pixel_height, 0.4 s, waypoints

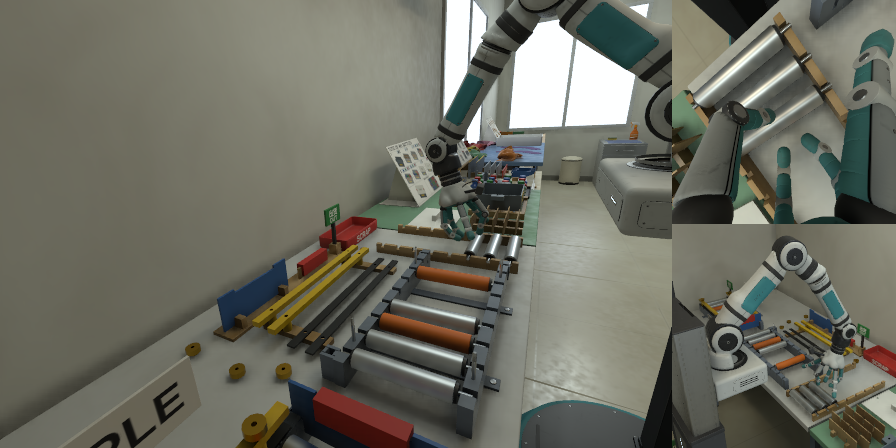R 355 355 903, 25 94 -25, -81 34 48, 44, tips 0 -30 147, 110 -36 132, 18 24 147, -18 24 146, -106 -34 136. Base. Camera 421, -2 31 95, 100 8 0

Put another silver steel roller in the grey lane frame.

R471245028500501501499t500501500i504499496m500500500r500500500l496499496 B500500500
